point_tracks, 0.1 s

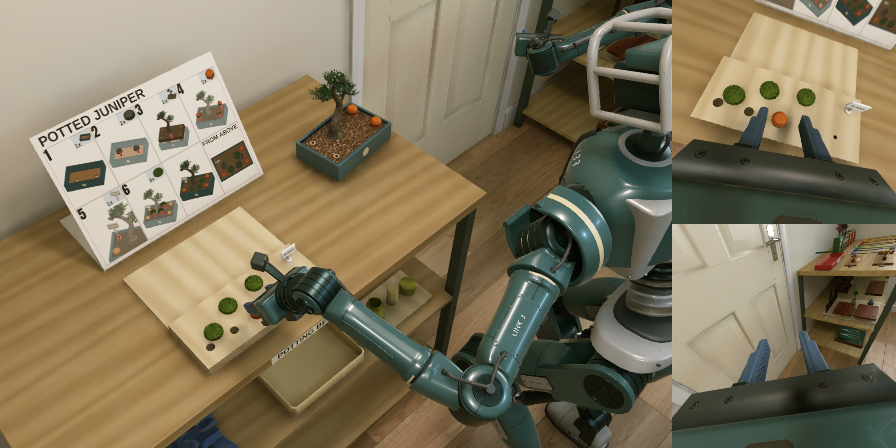R 509 -483 1800, 15 -50 85, 99 8 -13, 42. L -138 138 1301, -52 15 84, 67 -55 50, 44. Base. Camera 1957, 0 -67 -74
0: (538.6, 47.2, 1.698)
1: (521.9, 33.2, 1.804)
2: (546.7, 34.4, 1.796)
10: (290.2, 293.6, 1.200)
11: (272.5, 287.3, 1.317)
12: (247.5, 308.3, 1.285)
base: (0.000, 0.000, 0.000)

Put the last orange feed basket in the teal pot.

0: (538.6, 47.2, 1.698)
1: (521.9, 33.3, 1.805)
2: (546.7, 34.4, 1.797)
10: (289.1, 295.3, 1.200)
11: (271.4, 289.3, 1.317)
12: (246.4, 310.2, 1.285)
